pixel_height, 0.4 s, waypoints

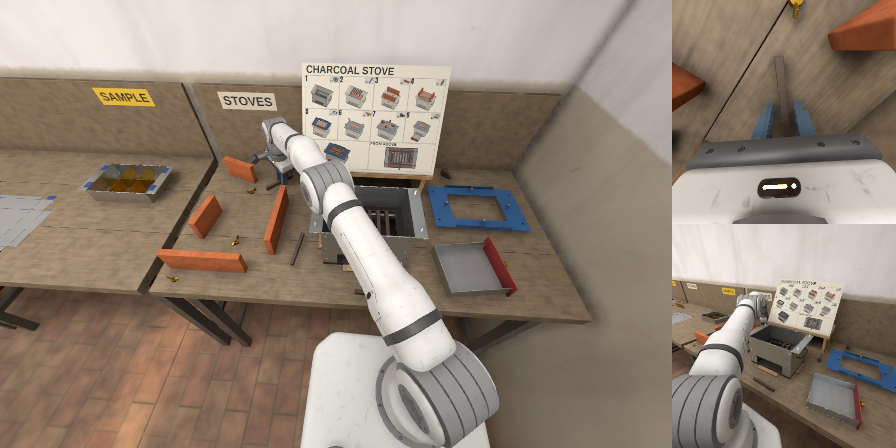R -209 658 741, -9 99 10, -63 -14 76, 28. Base. Camera 674, 0 78 62, 100 0 0

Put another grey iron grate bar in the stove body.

R281179014500500500472
